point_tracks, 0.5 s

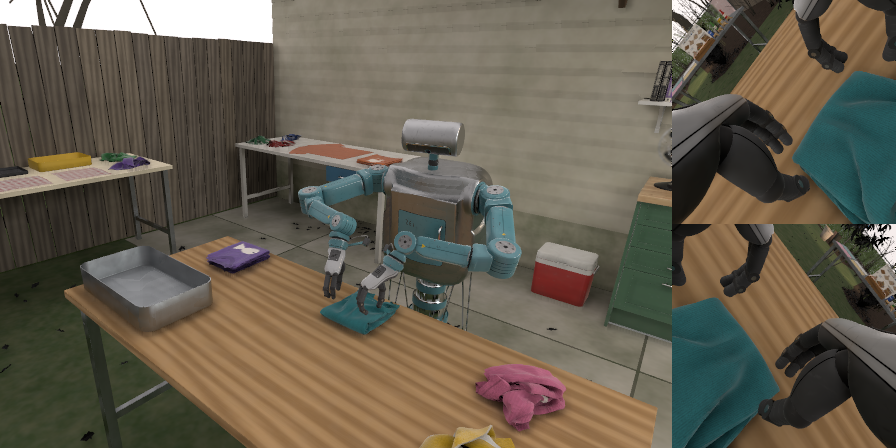R -3 219 1421, -1 94 35, -37 32 -87, 41, tips 15 19 124, 21 75 125, 4 75 125. L 109 253 1334, -2 94 34, 85 -17 50, 41, tips 15 -19 124, 21 -75 125, 4 -75 126. Base. Camera 1576, 2 -94 -34
0: (334.5, 256.4, 1.379)
1: (337.4, 285.7, 1.448)
2: (330.5, 294.2, 1.394)
3: (0.015, 0.019, 0.124)
4: (0.021, 0.075, 0.125)
5: (0.004, 0.075, 0.125)
10: (372.4, 270.2, 1.292)
11: (378.3, 302.9, 1.349)
12: (362.4, 308.1, 1.318)
13: (0.015, -0.019, 0.124)
14: (0.021, -0.075, 0.125)
15: (0.004, -0.075, 0.126)
base: (0.000, 0.000, 0.000)

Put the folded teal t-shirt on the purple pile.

0: (330.6, 258.2, 1.366)
1: (333.6, 287.8, 1.434)
2: (326.4, 296.3, 1.380)
3: (0.015, 0.018, 0.124)
10: (368.8, 272.2, 1.279)
11: (374.8, 305.2, 1.335)
12: (358.5, 310.4, 1.304)
14: (0.021, -0.074, 0.125)
